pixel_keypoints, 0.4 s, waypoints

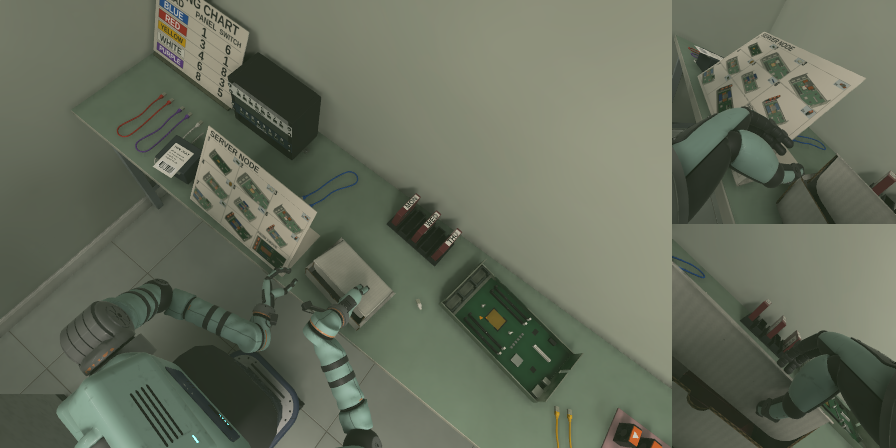R 55 213 1194, 18 13 97, 72 -70 -4, 45, tips 12 7 105, 18 64 105, 4 65 105. L -133 154 1195, 79 -40 46, 55 79 -27, 22, tips 12 -22 104, 18 -56 105, 3 -57 105. Base. Camera 2149, 10 -39 -92

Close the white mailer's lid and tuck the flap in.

R510612504510619504524599504t500502500i500499500m500499500 L413598502454580503444559502t500503500i500497500m500497500 B500500500
